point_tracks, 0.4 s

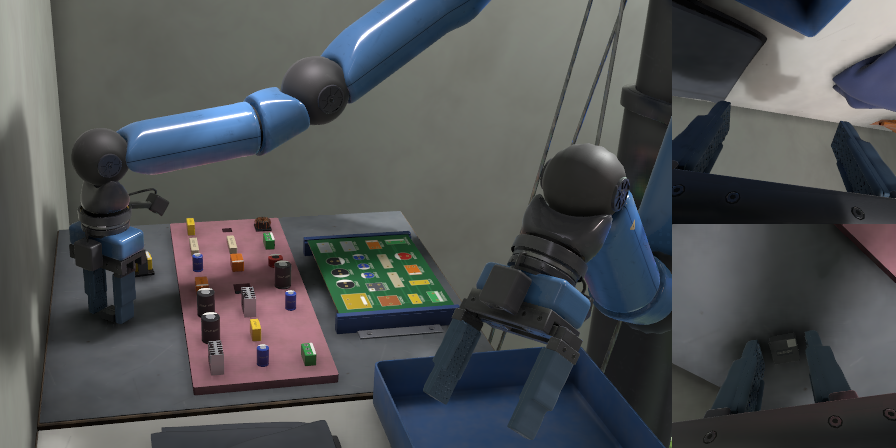R -314 116 1378, -3 91 41, 85 24 -46, 40. L 128 157 869, -46 87 -19, 61 15 -78, 94. Base. Camera 700, 3 -91 -41
0: (105.0, 227.9, 1.329)
1: (94.3, 300.2, 1.392)
2: (126.4, 312.1, 1.364)
10: (536.7, 281.7, 0.892)
11: (529.1, 421.8, 0.825)
12: (435.4, 384.1, 0.914)
base: (0.000, 0.000, 0.000)

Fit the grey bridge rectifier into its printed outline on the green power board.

0: (105.3, 230.1, 1.330)
1: (100.2, 304.3, 1.388)
2: (120.9, 312.1, 1.370)
10: (536.8, 282.1, 0.891)
11: (529.1, 422.3, 0.825)
12: (435.4, 384.2, 0.914)
